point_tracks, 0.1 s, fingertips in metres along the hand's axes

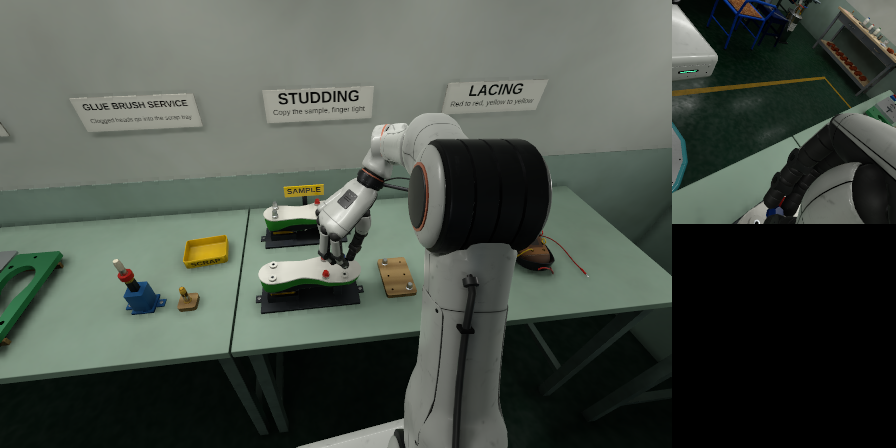R 24 83 771, 0 74 67, -82 39 -43, 6, tips 21 52 176, 33 77 178, 9 80 178, -14 58 85, -31 57 78. Base. Camera 761, 0 -75 -67
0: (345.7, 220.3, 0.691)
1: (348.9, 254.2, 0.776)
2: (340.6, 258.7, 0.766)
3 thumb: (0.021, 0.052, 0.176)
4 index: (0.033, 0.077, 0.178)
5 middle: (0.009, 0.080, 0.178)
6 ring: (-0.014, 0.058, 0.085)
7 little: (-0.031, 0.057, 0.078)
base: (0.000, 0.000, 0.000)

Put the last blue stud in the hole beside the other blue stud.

0: (345.5, 222.2, 0.695)
1: (347.8, 256.3, 0.779)
2: (341.3, 259.8, 0.770)
3 thumb: (0.021, 0.055, 0.175)
4 index: (0.034, 0.076, 0.178)
5 middle: (0.009, 0.078, 0.177)
6 ring: (-0.015, 0.059, 0.085)
7 little: (-0.030, 0.057, 0.077)
